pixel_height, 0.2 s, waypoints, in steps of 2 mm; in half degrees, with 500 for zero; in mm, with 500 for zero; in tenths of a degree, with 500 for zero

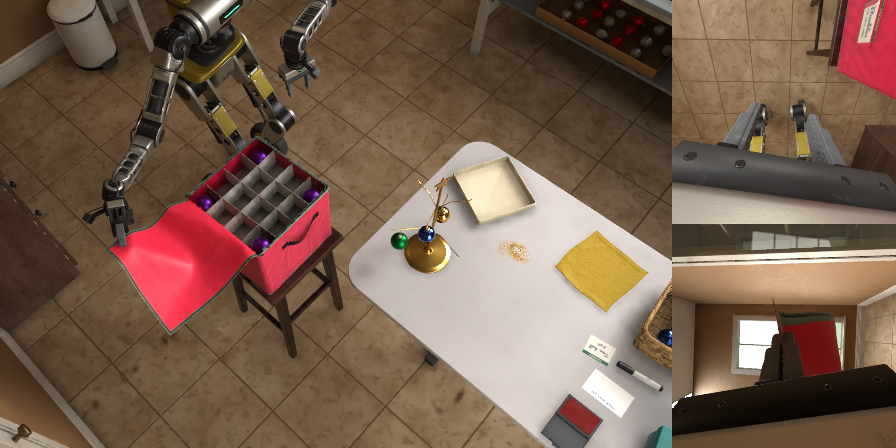R -647 1538 814, 34 -12 -93, -16 97 -18, 2. L -167 1563 1397, 0 100 0, -82 0 -57, 56. Base. Camera 2569, -3 87 49, 100 3 0

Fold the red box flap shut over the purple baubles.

R122231536485499513498 L298088503500500500500 B500500500
